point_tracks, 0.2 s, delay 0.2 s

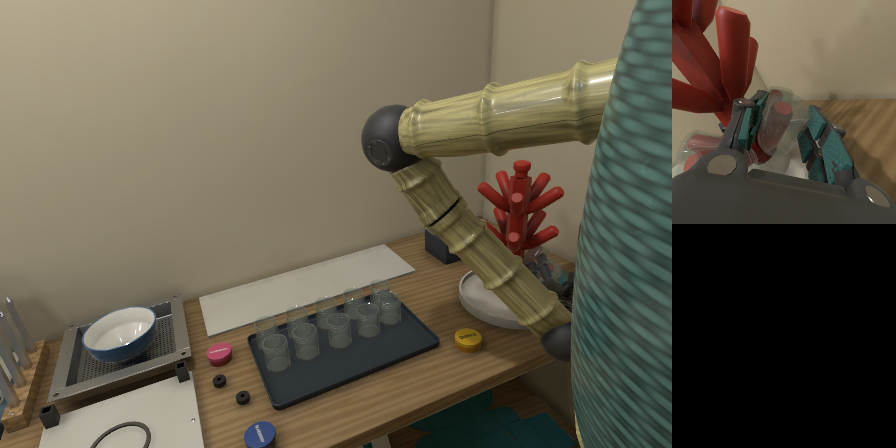R 484 111 1004, 27 -42 87, 77 63 7, 51. Camera 673, -9 -90 -42
0: (554.7, 301.8, 0.900)
1: (534.6, 261.9, 1.001)
2: (557.3, 281.1, 1.006)

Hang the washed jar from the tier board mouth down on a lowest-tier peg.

0: (554.9, 301.6, 0.899)
1: (532.9, 260.2, 1.000)
2: (559.2, 282.5, 1.006)
